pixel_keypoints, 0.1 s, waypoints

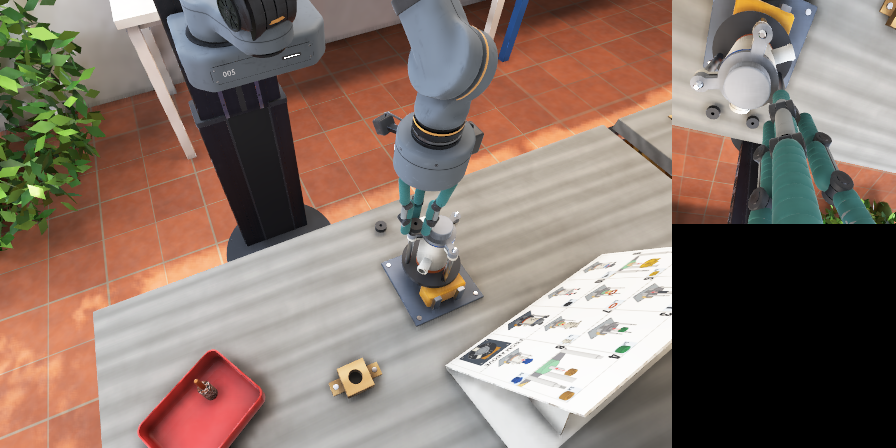R 134 -2 676, 3 58 81, -8 81 -58, 23. Base. Camera 1581, -4 -58 -81

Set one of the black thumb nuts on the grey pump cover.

R588430511578488506578514514 B500501500
